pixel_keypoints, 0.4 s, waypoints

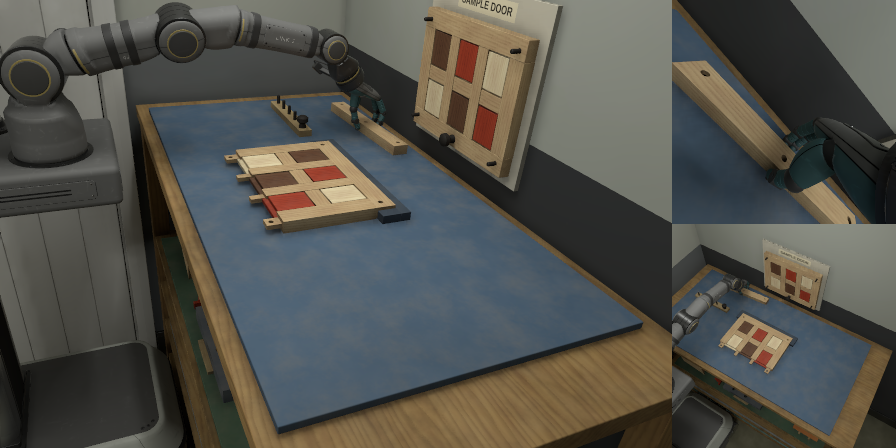R 66 -235 1339, -6 87 49, 90 -17 41, 30, tips 13 24 104, 17 66 105, 3 67 105. Base. Camera 482, 6 -87 -49

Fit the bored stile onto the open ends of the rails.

R533242478521321481535319477t501513496i500490499m500498499 B500500500
